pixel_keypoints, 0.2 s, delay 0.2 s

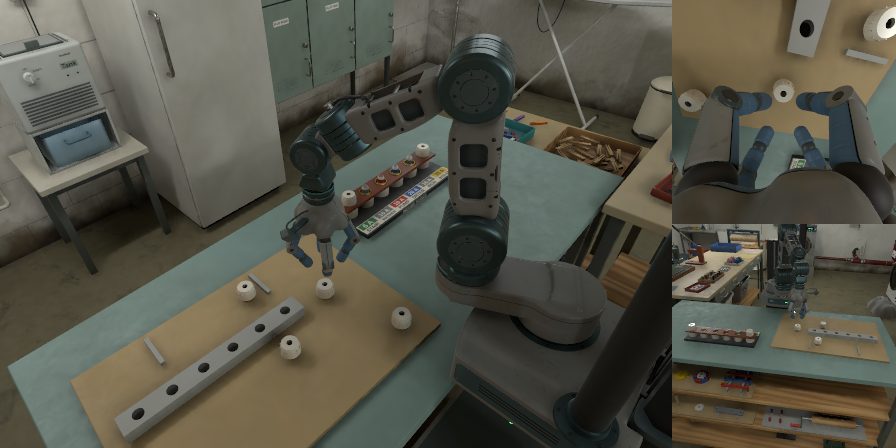R -24 71 932, 5 77 64, -17 -63 76, 49, tips 0 -34 158, 34 0 157, 0 34 157, -34 0 158. Base. Camera 771, -4 -77 -64

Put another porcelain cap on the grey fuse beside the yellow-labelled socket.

R484508524491587525482557517t500500500i500500500m500501500r500500500 B500500500
